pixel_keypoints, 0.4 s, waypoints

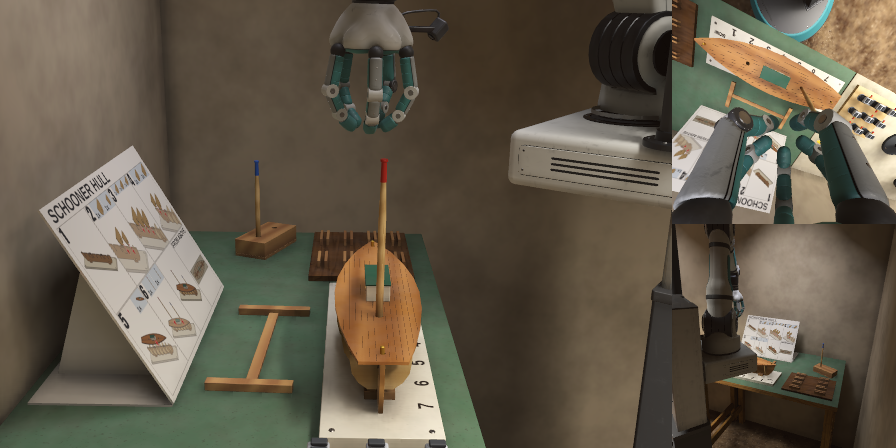R 42 -137 1017, -3 96 29, -51 23 -83, 31, tips 0 -24 146, 23 -7 146, 14 19 146, -14 19 146, -22 -7 146. Base. Camera 517, 1 -96 -28

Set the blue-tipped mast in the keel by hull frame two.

R493199628498321621482325629t500500500i499500500m500500500r500500500l500500500 B500500500
